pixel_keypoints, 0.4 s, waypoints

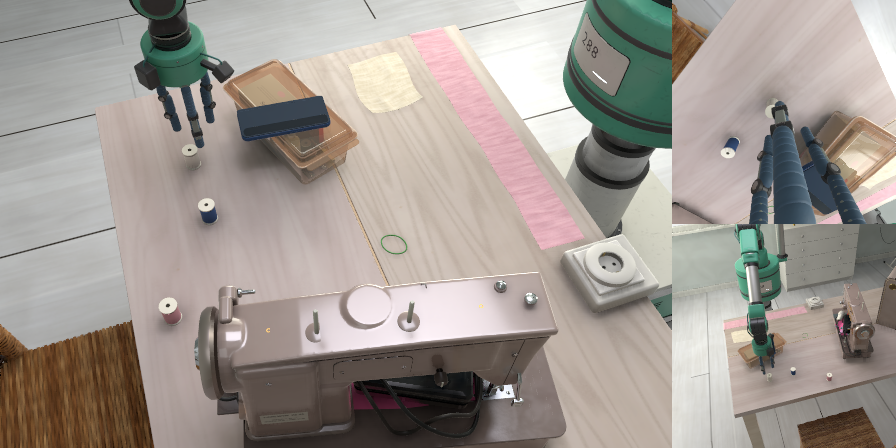R -258 -178 1217, 2 59 81, -32 -76 56, 56. Camera 965, -1 -59 -81

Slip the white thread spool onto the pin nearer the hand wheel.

R341308517358401516350358516
